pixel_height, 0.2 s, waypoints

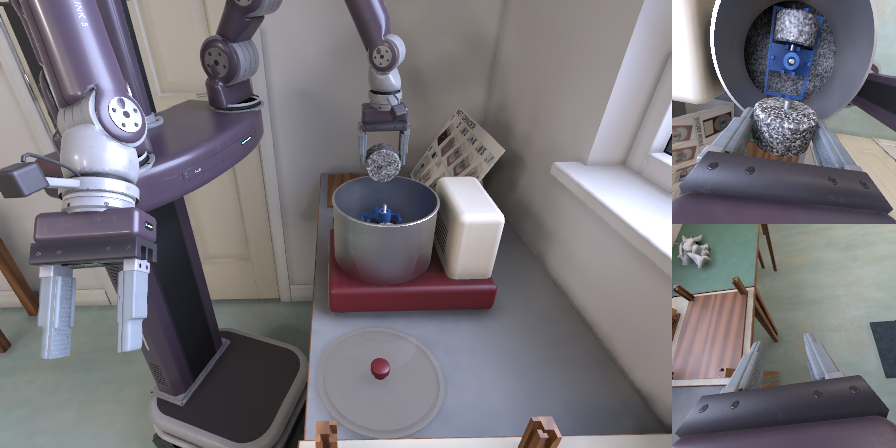R -234 279 243, 7 71 -70, -99 0 -10, 56. L 99 341 817, 1 100 1, -100 1 0, 79. Base. Camera 628, -1 53 85, 100 2 0

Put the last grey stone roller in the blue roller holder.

R093340350 L383185227499500499490 B499500500
